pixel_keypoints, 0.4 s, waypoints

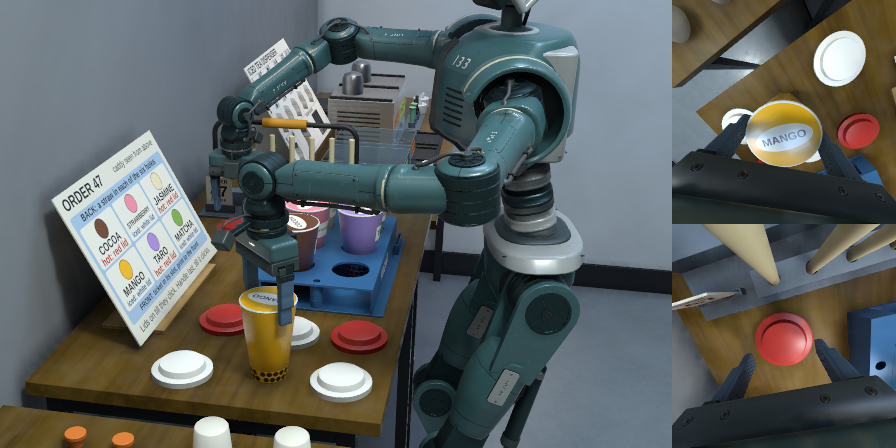R -211 -39 1967, -1 92 38, 98 8 -17, 83. L -104 124 1398, 0 93 37, -56 -31 77, 89. Base. Camera 769, 1 -93 -38

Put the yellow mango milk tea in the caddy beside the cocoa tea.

R401393500 L431492498416582497450618499 B500500500
